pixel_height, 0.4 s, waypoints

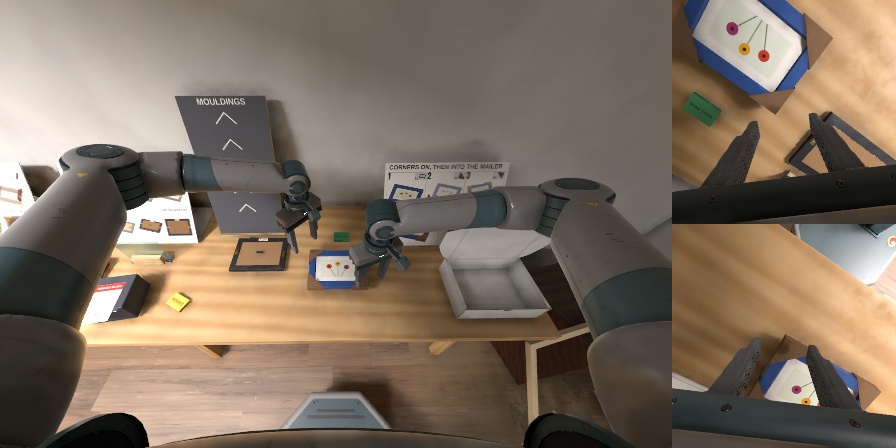R 100 628 342, 0 100 0, -92 0 -39, 64. L -104 612 466, 0 100 0, -70 0 -71, 70. Base. Head 0 48. Camera 713, 0 75 67, 100 0 0

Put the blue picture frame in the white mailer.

R368270105500597500492 L286238116501500500500 B500500500 E497498
